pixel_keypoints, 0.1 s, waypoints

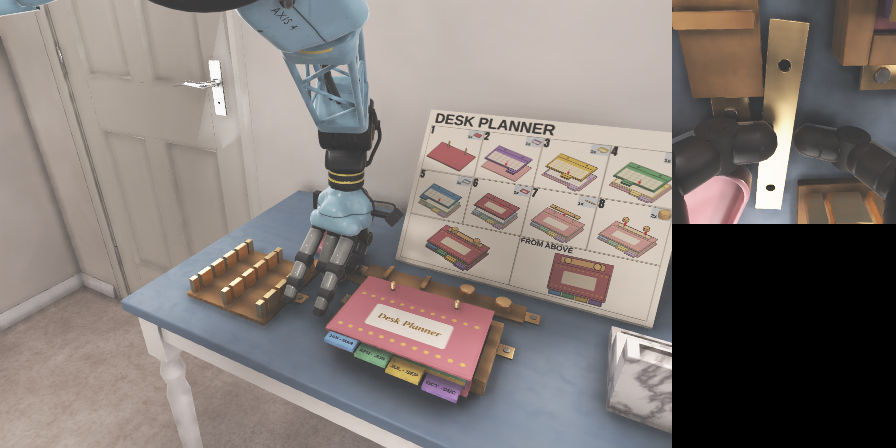R 17 94 790, 0 91 42, -54 36 -76, 10, tips 0 -17 156, 30 124 157, 0 17 160, -30 125 156. Base. Camera 450, -2 -89 -46

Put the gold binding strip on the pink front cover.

R509487501513569504503581498t500493505i500501500m500500500r500500500 B500500500
